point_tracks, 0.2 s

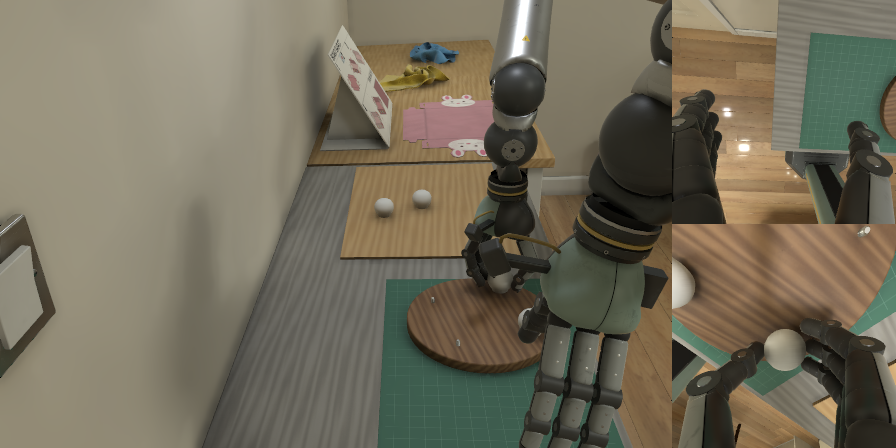R 272 86 1041, 6 89 45, -74 -27 62, 38, tips 0 -28 145, 23 25 147, 0 28 147, -23 25 147. L 187 141 569, -19 86 48, 11 -47 88, 126, tips 0 76 145, 23 -74 147, 0 -74 147, -23 -74 147. Base. Camera 617, -7 -89 -45
0: (504.7, 209.8, 0.987)
1: (516.5, 281.2, 1.023)
2: (484.6, 269.9, 1.059)
3: (0.000, -0.028, 0.145)
4: (0.023, 0.025, 0.147)
5: (0.000, 0.028, 0.147)
6: (-0.023, 0.025, 0.147)
10: (594.5, 269.9, 0.511)
11: (529.4, 329.5, 0.633)
12: (559.5, 442.3, 0.505)
13: (0.000, 0.076, 0.145)
14: (0.023, -0.074, 0.147)
15: (0.000, -0.074, 0.147)
16: (-0.023, -0.074, 0.147)
base: (0.000, 0.000, 0.000)

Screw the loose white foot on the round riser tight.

0: (504.2, 209.6, 0.987)
1: (511.0, 279.7, 1.027)
2: (489.0, 270.8, 1.055)
3: (0.000, -0.013, 0.140)
4: (0.023, 0.018, 0.145)
5: (0.000, 0.019, 0.145)
6: (-0.023, 0.018, 0.145)
10: (594.8, 270.3, 0.511)
11: (529.5, 330.0, 0.633)
12: (559.7, 442.8, 0.504)
